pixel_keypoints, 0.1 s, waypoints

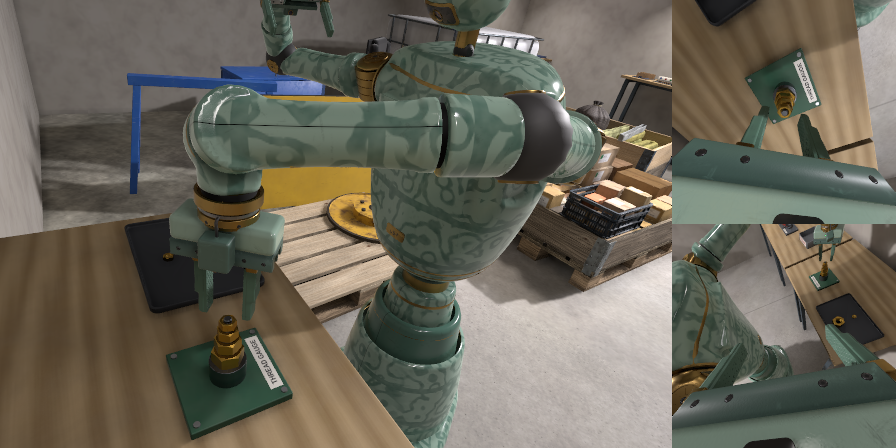R -69 -397 843, 23 93 -29, -93 12 -36, 110. L -129 94 495, -14 86 48, 98 18 -4, 41. Camera 476, 13 -86 -50

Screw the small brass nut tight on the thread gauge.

R453144500 L404453509421592517365586478
